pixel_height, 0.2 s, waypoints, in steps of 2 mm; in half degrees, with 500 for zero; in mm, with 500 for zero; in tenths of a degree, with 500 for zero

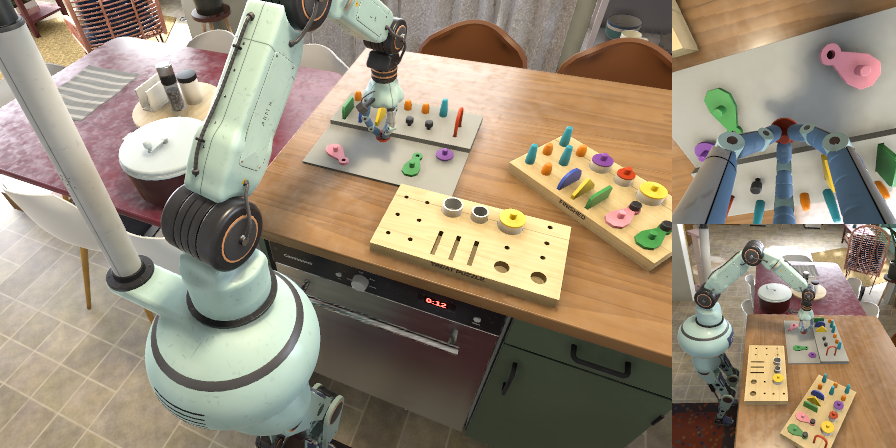R 78 691 966, 0 100 1, -37 -1 93, 10, tips 0 -12 146, 12 7 146, -11 7 146. Base. Camera 1690, -4 73 68, 100 6 0

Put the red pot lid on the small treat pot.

R396137504499509500490t500504498i494497497m506496497 B500500500
